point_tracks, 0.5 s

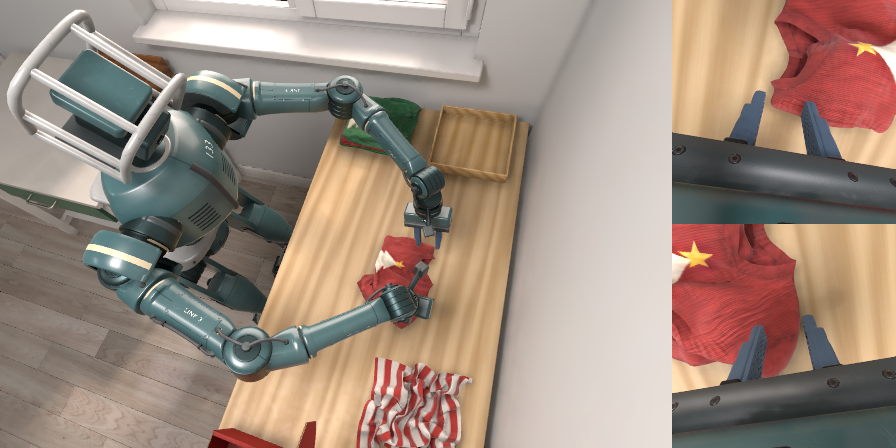R 197 195 973, 35 16 92, 90 20 -38, 40. L 246 49 1031, 18 69 70, -92 -14 37, 40. Base. Camera 1045, -14 -42 -89
0: (404.3, 301.6, 0.863)
1: (401.7, 297.1, 0.985)
2: (424.9, 303.8, 0.962)
10: (426.9, 209.0, 0.947)
11: (416.2, 239.6, 1.042)
12: (438.7, 243.1, 1.020)
base: (0.000, 0.000, 0.000)

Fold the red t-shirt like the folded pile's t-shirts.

0: (415.9, 304.2, 0.864)
1: (405.6, 299.7, 0.986)
2: (428.8, 307.0, 0.970)
10: (438.3, 210.7, 0.933)
11: (420.5, 238.6, 1.032)
12: (444.9, 243.9, 1.015)
